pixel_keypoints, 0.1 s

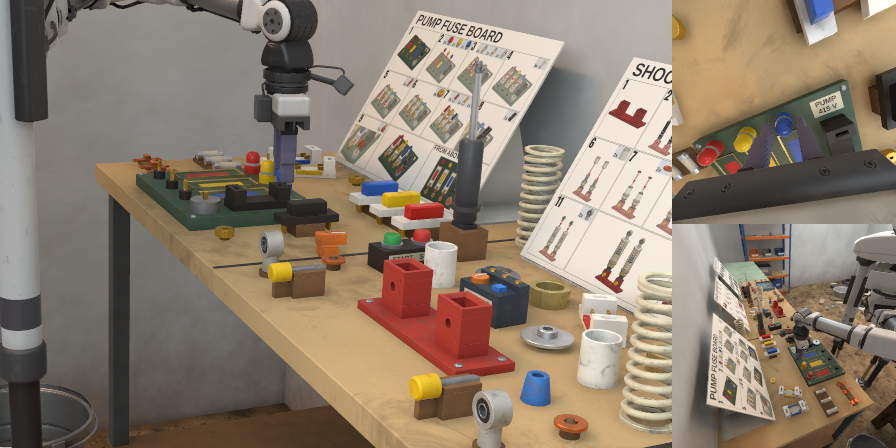R -78 -78 1667, -5 96 28, 27 28 -92, 32. Base. Camera 1208, 6 -96 -28

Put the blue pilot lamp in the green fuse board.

R450299500443412500451424500
